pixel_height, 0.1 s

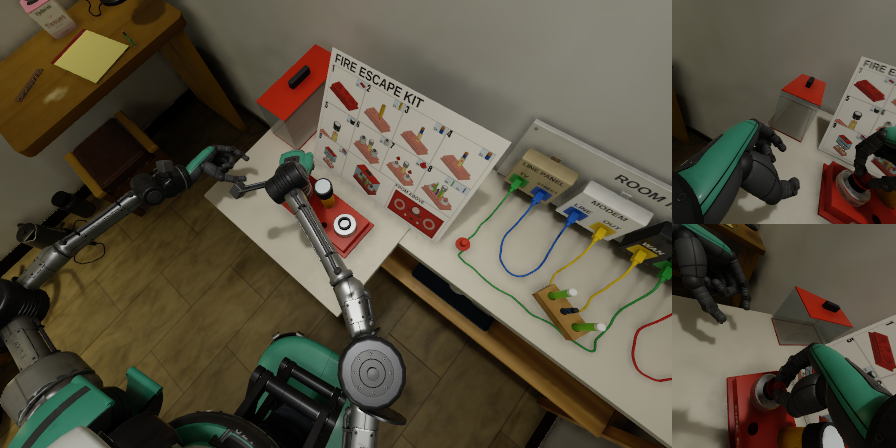R -184 660 347, -2 100 1, -15 -1 99, 7, tips 15 35 124, 22 58 125, 8 57 125, -10 43 56, -22 41 51. L -333 657 397, 79 62 -1, -2 1 -100, 28, tips 15 -17 124, 15 -76 125, 6 -43 74, -10 -40 66, -21 -39 59. Base. Camera 754, -12 94 33, 99 13 0

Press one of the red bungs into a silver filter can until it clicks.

R297183084497500497493t504534484i498481492m498485492r500499500l500500500 L242167097500500500499t500500500i500499500m500500501r500501500l500500500 B500500500
